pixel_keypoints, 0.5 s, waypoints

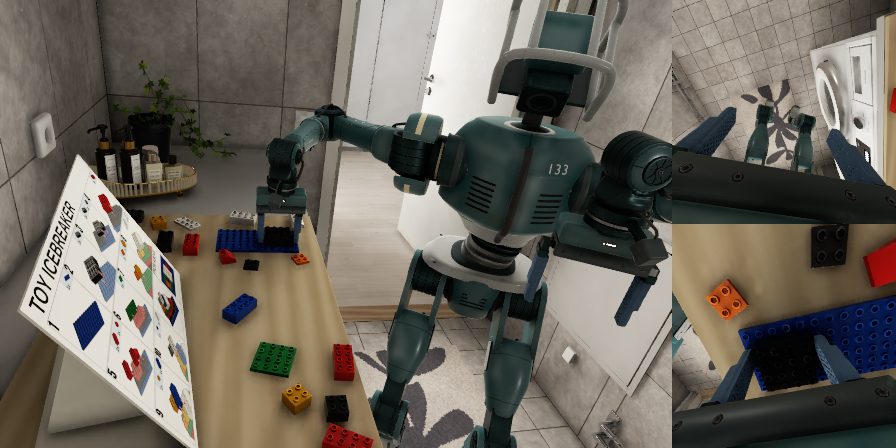R -137 31 1063, -12 88 46, -98 -2 -21, 71. L 334 110 620, -12 88 45, -94 -24 23, 110. Base. Camera 562, 12 -88 -45

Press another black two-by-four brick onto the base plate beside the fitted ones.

R443434491454505487427504494 L770503500 B500500500
